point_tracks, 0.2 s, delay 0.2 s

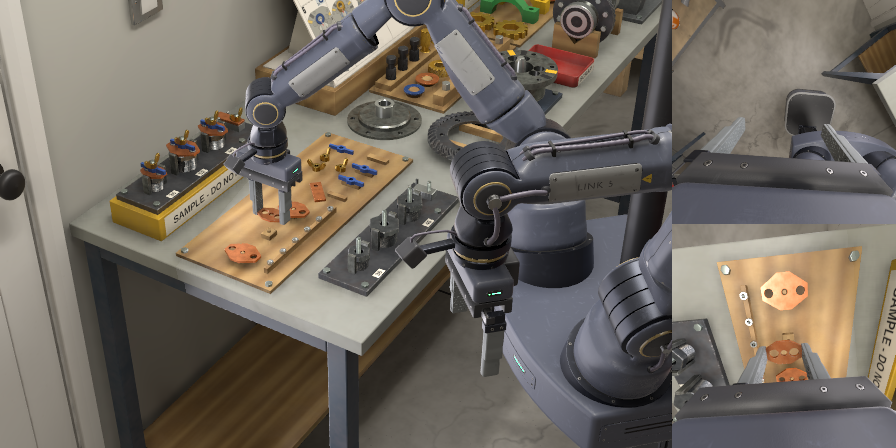R -117 -22 2017, 1 82 58, -84 -31 45, 49. L 169 134 1368, 2 82 58, -21 -56 80, 110. Base. Camera 1210, -1 -82 -58
0: (267.4, 153.9, 1.948)
1: (285.9, 216.5, 2.002)
2: (254.9, 205.0, 2.033)
10: (478.7, 253.7, 1.299)
11: (457.0, 299.6, 1.420)
12: (490.4, 367.7, 1.316)
base: (0.000, 0.000, 0.000)

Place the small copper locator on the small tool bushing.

0: (310.9, 150.1, 1.889)
1: (326.7, 213.8, 1.945)
2: (298.7, 203.7, 1.971)
10: (479.4, 253.8, 1.298)
11: (457.5, 299.7, 1.420)
12: (491.0, 367.8, 1.316)
